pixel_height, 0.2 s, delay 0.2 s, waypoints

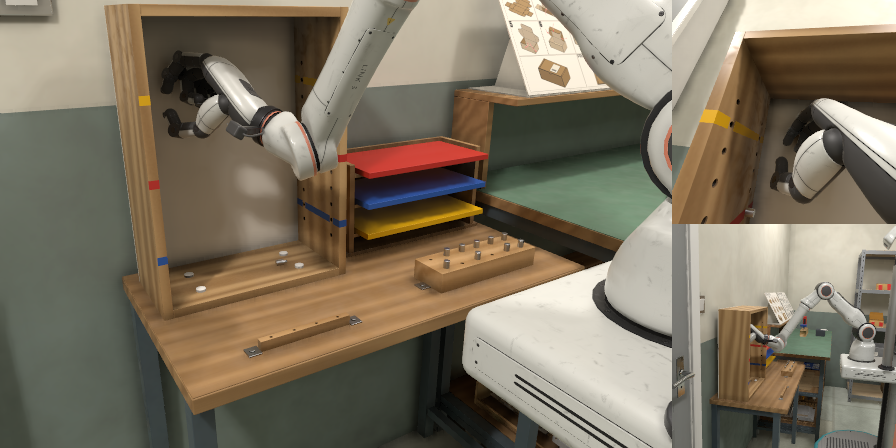R -296 142 979, -89 30 33, -12 -87 47, 12, tips 24 43 154, 25 91 157, 9 62 105, -14 58 92, -30 56 84. Base. Camera 480, 0 35 94, 100 0 0

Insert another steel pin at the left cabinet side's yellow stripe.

R185131288495521472499t500501501i499499500m500500501r500499502l500500500 B500500500
